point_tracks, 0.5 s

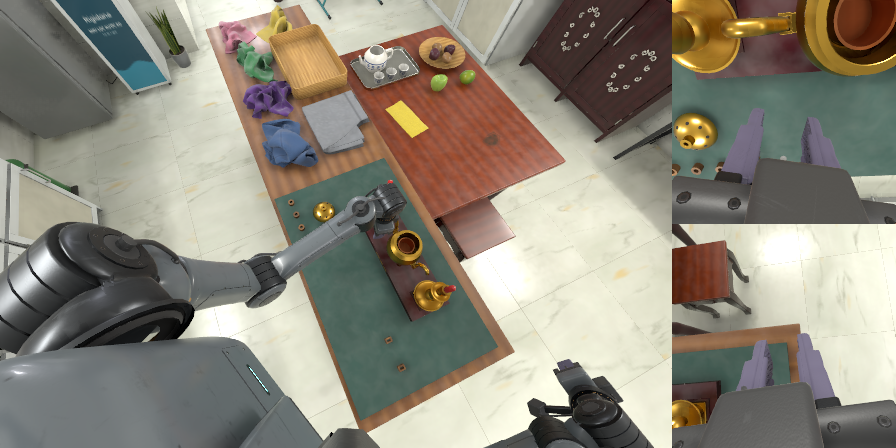R 531 336 579, 50 6 86, 46 83 -32, 26. L 131 16 835, 0 36 93, 15 92 -35, 38. Base. Camera 978, 0 -37 -93
0: (589.5, 400.9, 0.475)
1: (563.2, 361.9, 0.586)
2: (578.7, 382.8, 0.571)
10: (381.8, 213.5, 0.723)
11: (377.3, 236.3, 0.825)
12: (373.6, 219.8, 0.845)
base: (0.000, 0.000, 0.000)

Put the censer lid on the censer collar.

0: (589.5, 401.0, 0.475)
1: (563.2, 362.0, 0.586)
2: (578.7, 382.9, 0.571)
10: (348.8, 198.5, 0.791)
11: (350.8, 220.8, 0.893)
12: (343.5, 207.1, 0.912)
